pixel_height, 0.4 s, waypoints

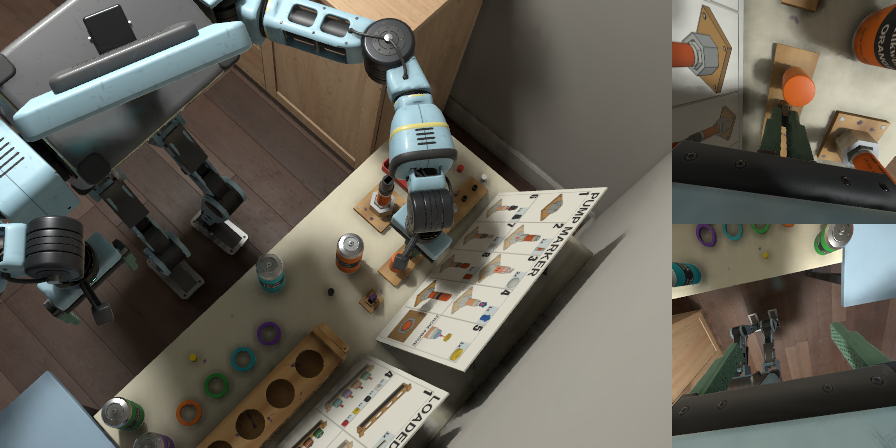R -336 1047 273, 0 100 0, -67 0 -74, 110. L 199 1285 427, 0 100 0, -71 0 70, 8. Base. Camera 1328, 3 94 35, 100 -3 0

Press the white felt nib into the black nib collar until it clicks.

R101289281 L413247048500499500492 B500500500
